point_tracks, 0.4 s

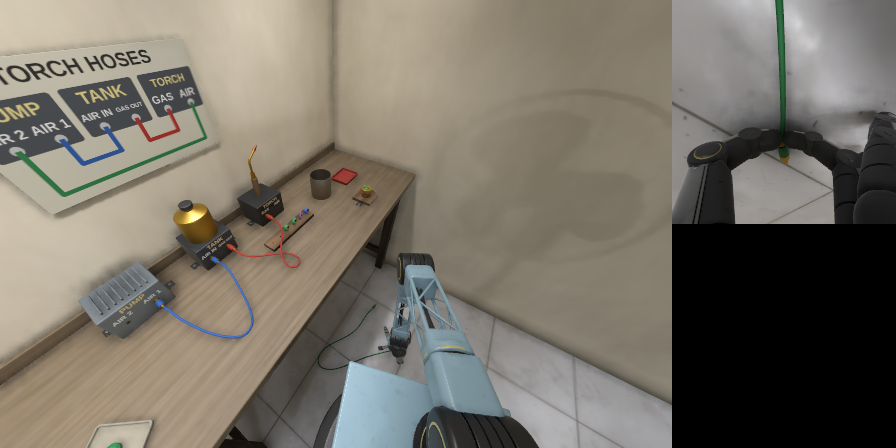R 342 714 1274, 15 63 76, -12 -76 64, 0, tips 0 -15 158, 30 117 164, 0 9 161, -30 115 165. Base. Head 15 45. Camera 1414, 0 -71 -71
0: (396.3, 344.1, 1.182)
1: (395.6, 350.7, 1.267)
2: (394.6, 346.7, 1.280)
3: (0.000, -0.015, 0.158)
4: (0.030, 0.117, 0.164)
5: (0.000, 0.009, 0.161)
6: (-0.030, 0.115, 0.165)
base: (0.000, 0.000, 0.000)
head: (0.268, 0.784)

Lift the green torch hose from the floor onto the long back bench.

0: (398.3, 339.7, 1.146)
1: (397.5, 346.6, 1.232)
2: (396.3, 342.6, 1.244)
3: (0.000, -0.011, 0.157)
4: (0.030, 0.119, 0.162)
5: (0.000, 0.003, 0.157)
6: (-0.030, 0.113, 0.166)
base: (0.000, 0.000, -0.001)
